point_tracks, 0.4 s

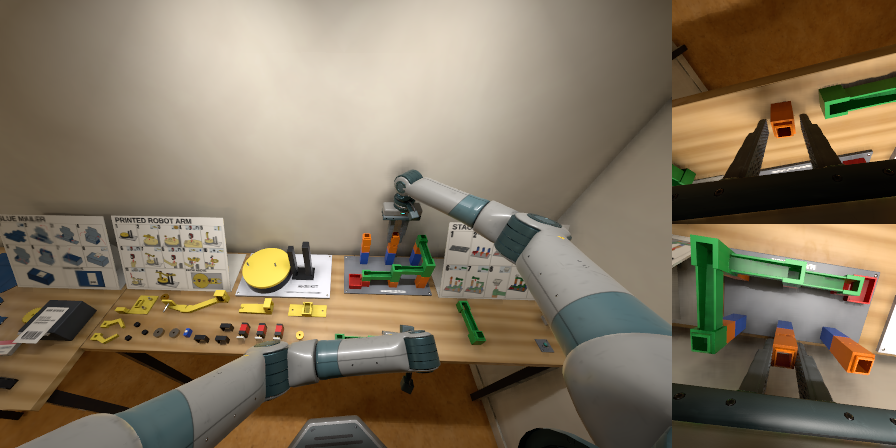R 231 58 886, 1 73 69, -100 -2 3, 31. L 198 374 734, 5 37 93, -99 -9 9, 48. Base. Camera 814, 0 -72 -69
0: (399.2, 214.9, 0.804)
1: (399.9, 237.9, 0.885)
2: (386.9, 237.6, 0.887)
10: (404.1, 341.7, 0.622)
11: (384.9, 335.7, 0.737)
12: (406.1, 338.6, 0.730)
base: (0.000, 0.000, 0.000)

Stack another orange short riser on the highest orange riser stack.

0: (398.8, 217.7, 0.811)
1: (395.5, 239.9, 0.894)
2: (390.4, 239.8, 0.895)
10: (402.9, 343.6, 0.632)
11: (384.3, 337.4, 0.746)
12: (405.2, 340.2, 0.740)
